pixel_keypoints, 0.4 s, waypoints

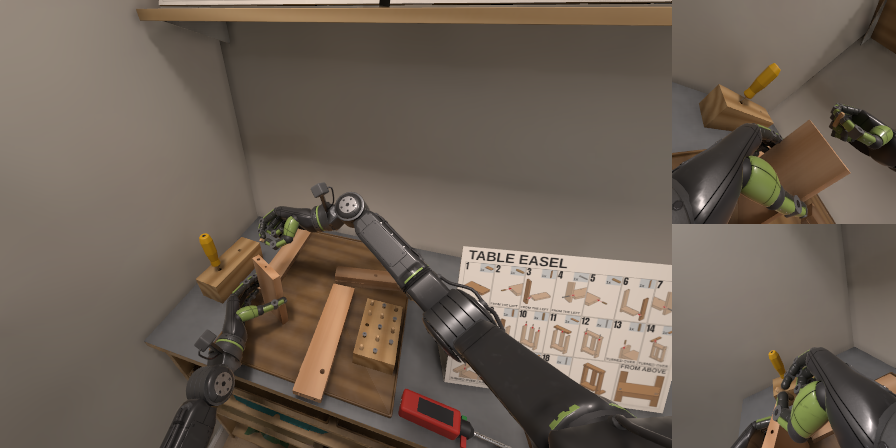R -170 43 625, -70 71 -6, -61 -56 56, 0, tips 18 36 106, 19 54 107, 7 44 68, -10 41 60, -21 40 55. L -163 158 659, 72 -42 55, 69 45 -56, 86, tips 14 3 125, 21 -98 126, 3 -97 126, -13 -97 122, -28 -96 106. Base. Head -13 38. Camera 634, 0 -79 -61

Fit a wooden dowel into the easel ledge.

R466487519423532477418522487t499502499i499498499m500501499r500500499l500500500 L386640499443612507422579493t501468501i501517503m500509500r500506501l500500500 B500500500
